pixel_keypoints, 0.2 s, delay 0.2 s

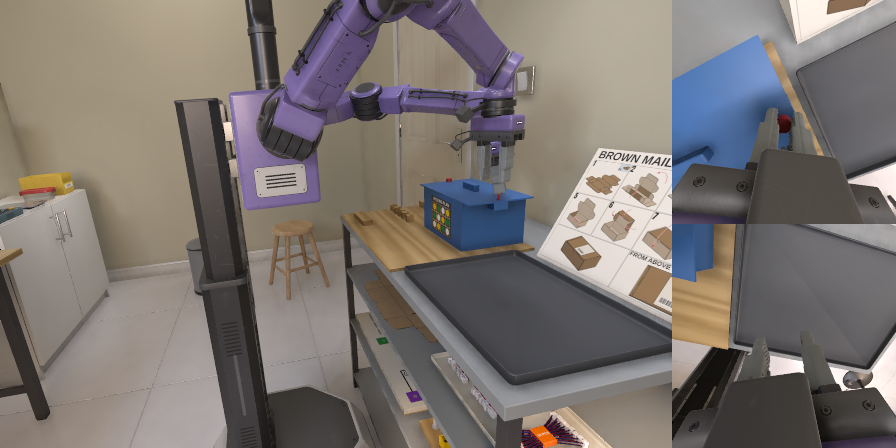R 335 -103 827, 7 95 29, 59 20 -79, 36. L 421 -93 1008, 23 95 21, -41 29 -86, 16. Base. Camera 407, -7 -96 -29

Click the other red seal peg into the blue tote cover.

R659339500 L655382503661452509660450496 B500500500
